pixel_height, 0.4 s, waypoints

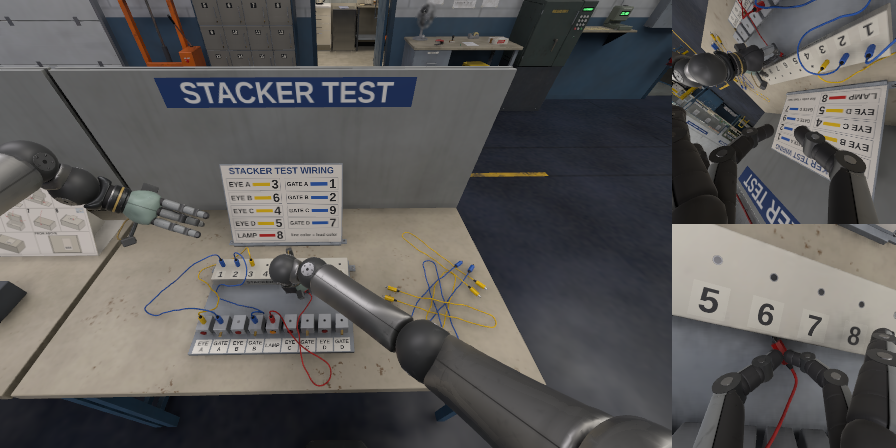R -104 750 457, 8 93 37, 93 -20 30, 0, tips 0 -10 144, 23 97 134, 0 7 144, -23 97 134. L -361 476 477, 72 65 22, -62 49 61, 23, tips 0 21 145, 23 -102 129, 0 -19 147, -23 -99 133. Base. Head 0 45. Camera 790, 0 71 70, 100 0 0

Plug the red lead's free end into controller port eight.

R304286038500504500500t500502499i500499500m500497499r500499500 L195221314500500500501t500500500i500500500m500500500r500497497 B500500500
